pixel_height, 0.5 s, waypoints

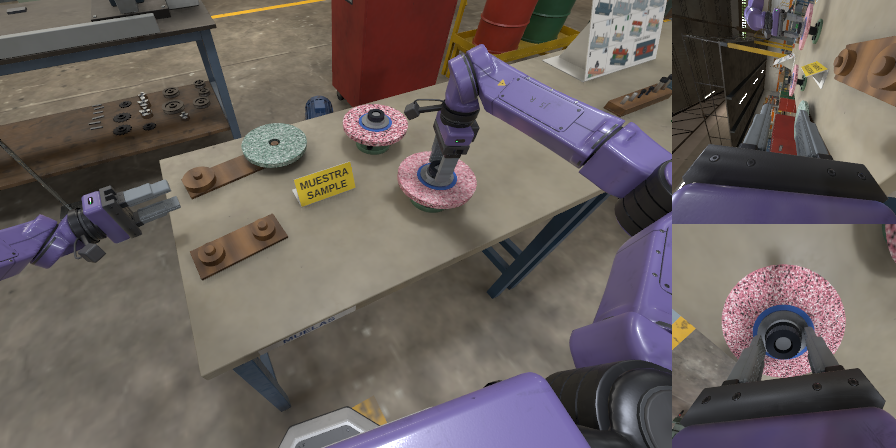R 235 468 526, 0 100 0, -1 0 100, 56. L -327 435 405, 86 0 52, 0 100 0, 36. Base. Head -17 52. Camera 570, 0 79 61, 100 0 0

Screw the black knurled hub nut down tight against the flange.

R439166102500412500500 L167195134499500500500 B500500500 E501500
